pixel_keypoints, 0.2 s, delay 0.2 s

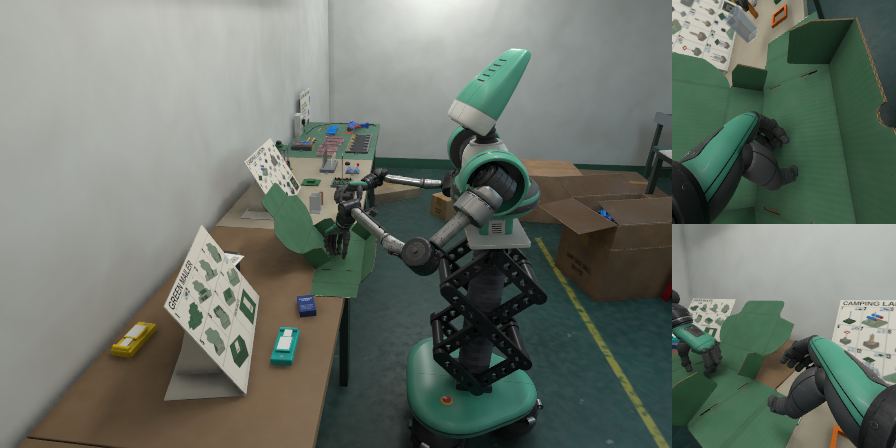R 48 -87 1927, -30 87 -39, -86 -42 -29, 54, tips 15 12 124, 21 81 125, 4 81 125, -12 82 122, -28 84 109. L 19 110 1695, -2 97 23, 37 22 -90, 37, tips 15 -21 124, 21 -73 125, 4 -73 125, -12 -73 121, -27 -75 109. Base. Camera 824, 0 -91 -41

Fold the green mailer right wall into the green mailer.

R536440501529480519520468503t500500500i500499500m500499500r500500500l500500500 L505500503508550498500542504t500500500i500485501m500500500r500500500l500500500 B500500500
